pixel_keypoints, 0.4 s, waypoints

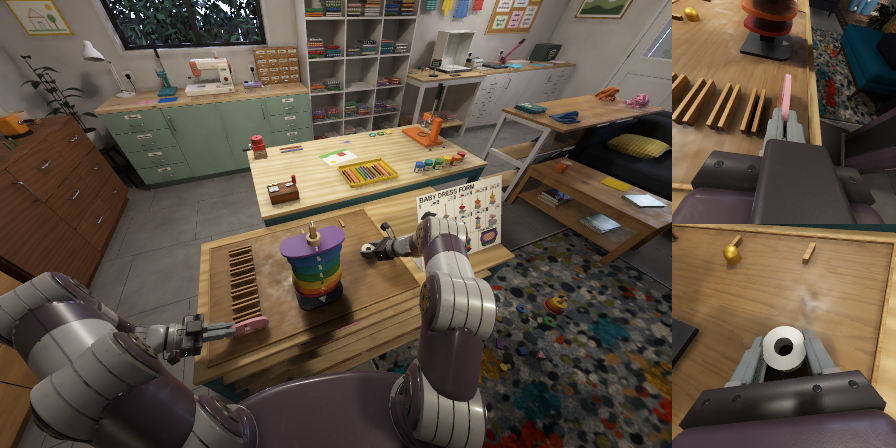R 133 106 934, -60 13 79, 62 -54 56, 51. L -315 315 669, 83 11 55, 36 64 -68, 8. Base. Camera 757, 0 -72 -69

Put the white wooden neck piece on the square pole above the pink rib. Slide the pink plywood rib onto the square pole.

R554530492527540495535527488 L346666501395660506394651496
